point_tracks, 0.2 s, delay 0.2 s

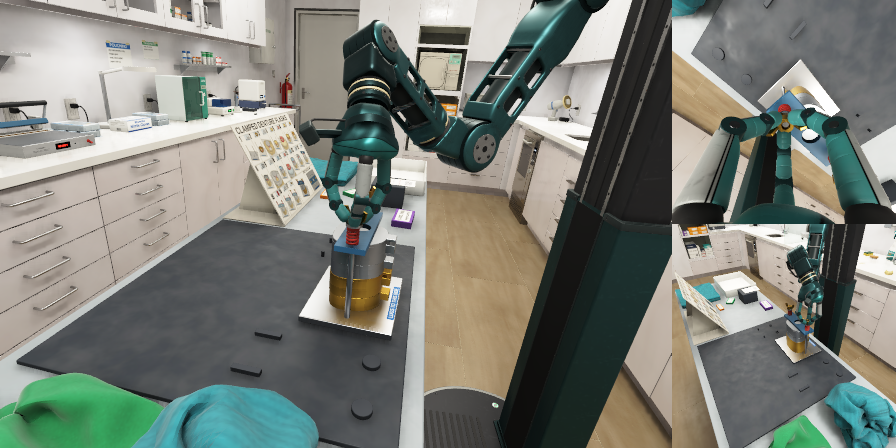R 28 -14 558, -11 93 36, -4 -37 93, 12, tips 0 -12 152, 12 7 152, -15 9 152. Base. Camera 1287, 5 -92 -38
0: (364.6, 133.6, 0.515)
1: (354.3, 217.7, 0.543)
2: (352.4, 210.4, 0.573)
3: (0.000, -0.012, 0.152)
4: (0.012, 0.007, 0.152)
5: (-0.015, 0.009, 0.152)
base: (0.000, 0.000, 0.000)

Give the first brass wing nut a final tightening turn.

0: (365.6, 133.4, 0.516)
1: (352.8, 219.1, 0.535)
2: (354.4, 208.2, 0.583)
3: (0.000, 0.018, 0.131)
4: (-0.024, -0.012, 0.120)
5: (0.023, -0.013, 0.120)
